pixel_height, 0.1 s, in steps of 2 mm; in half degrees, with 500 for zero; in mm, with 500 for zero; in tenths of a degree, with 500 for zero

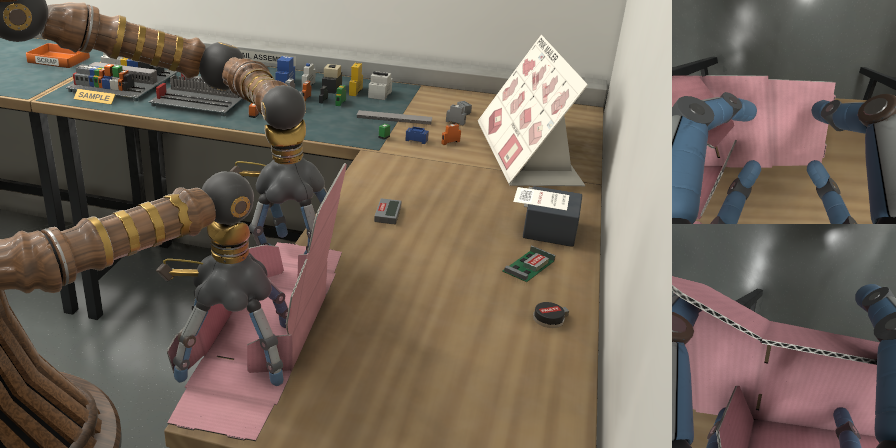R -151 840 1074, 1 100 -1, 73 0 68, 195, tips 0 -109 179, 110 0 179, 0 110 179, -110 0 179. L -63 803 1371, 8 100 -2, -52 6 85, 90, tips 0 55 179, 54 0 179, 0 -55 179, -55 0 179. Base. Camera 1707, 1 49 87, 100 -2 0

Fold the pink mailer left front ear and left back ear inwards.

R233348429496499506490i500501500m501487504r502502501 L301250440501500506499t500499500i500500500m500500500r500500500 B500500500
